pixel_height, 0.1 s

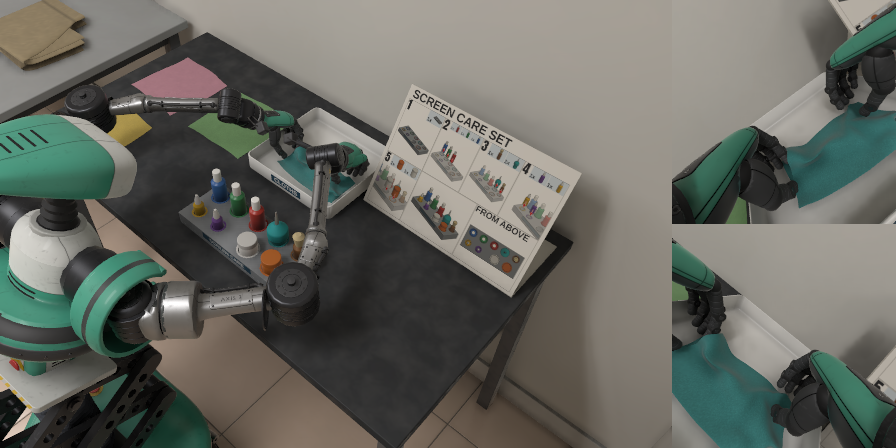R 22 1093 1129, -1 99 17, 52 -14 84, 24, tips 14 28 124, 21 66 125, 4 67 125, -13 67 122, -28 68 109. L -109 1094 1219, 20 98 -3, -77 14 -62, 24, tips 15 -27 125, 21 -66 126, 4 -66 125, -13 -67 122, -27 -69 109. Base. Camera 1124, 1 75 66, 100 -1 0

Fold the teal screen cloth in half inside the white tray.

R341172032500500500501t500500500i500499500m500500500r500499500l500501500 L290148031500500500501t500500500i500501500m500501500r500499500l500500500 B500500500
